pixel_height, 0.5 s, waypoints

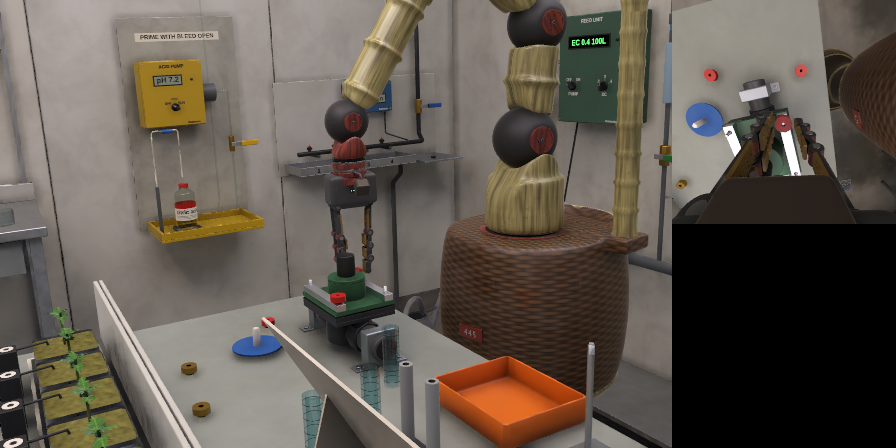R 18 378 1275, 1 100 0, 96 -1 29, 34. Camera 513, -1 23 97, 100 5 0

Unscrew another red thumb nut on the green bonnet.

R354263135500500500487
